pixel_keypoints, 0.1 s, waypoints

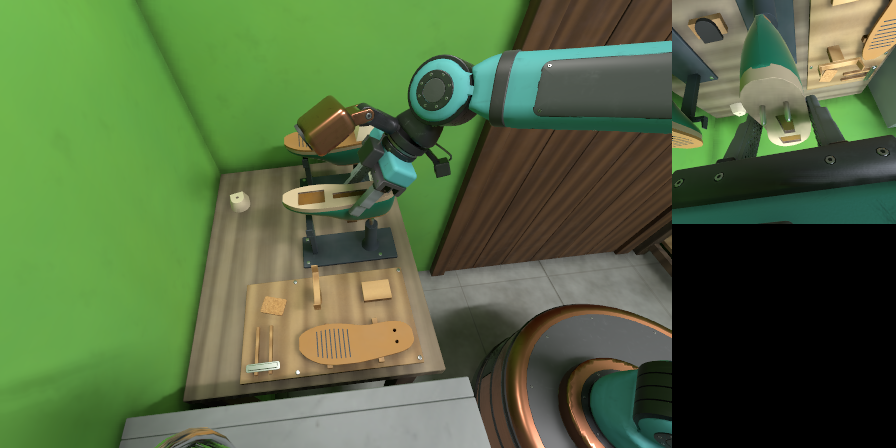R 32 -49 565, -53 57 63, 15 79 -59, 50. Camera 593, -6 -59 -80

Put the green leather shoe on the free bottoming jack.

R560388505513441500519478510
